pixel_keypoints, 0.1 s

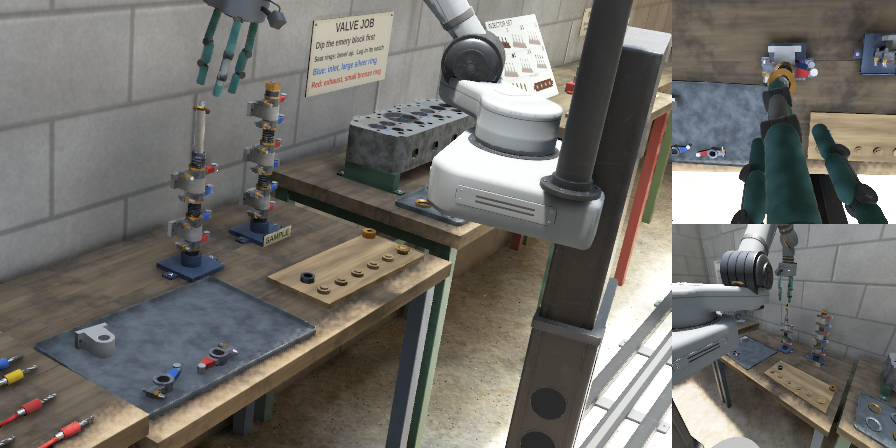R -224 -265 1714, -32 88 34, -13 -40 91, 55. Base. Camera 812, 12 -92 -37

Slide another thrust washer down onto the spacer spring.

R393201503374298500373284500 B500500500
